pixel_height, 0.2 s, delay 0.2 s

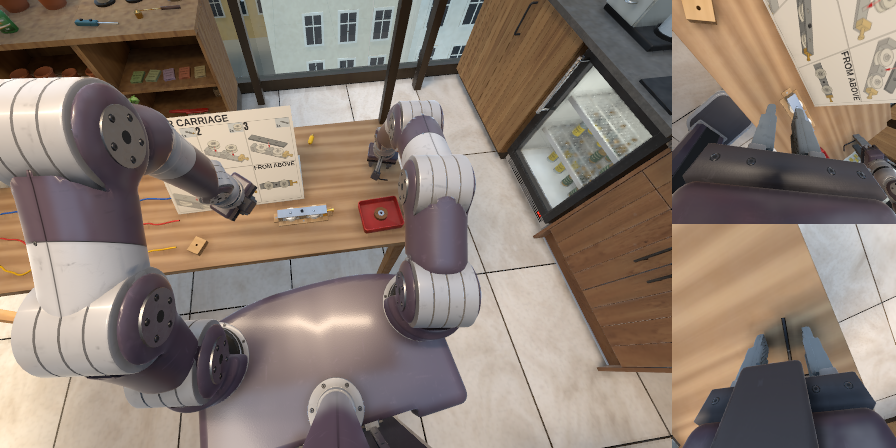R 157 818 649, 4 94 34, 99 1 -15, 50. L -230 633 369, -2 94 34, 54 -28 80, 24. Camera 834, 0 90 44, 100 0 0

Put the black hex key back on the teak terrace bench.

R380157046500500500500 L246204201
